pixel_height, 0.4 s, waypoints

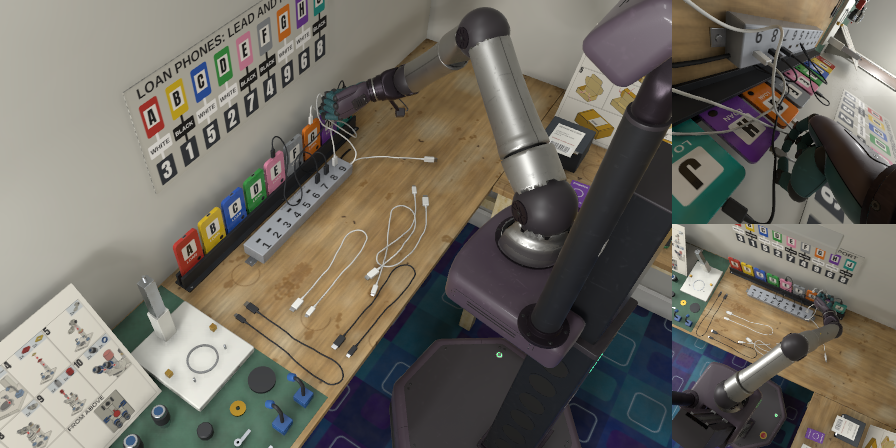R -34 997 1274, -78 22 58, -53 25 -81, 1, tips 17 35 106, 19 57 108, 7 45 63, -10 43 56, -22 42 51. Base. Camera 1168, 0 76 65, 100 0 0

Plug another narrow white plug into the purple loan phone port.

R321101167500500500499t503519489i503482488m500500500r500500500l501499500
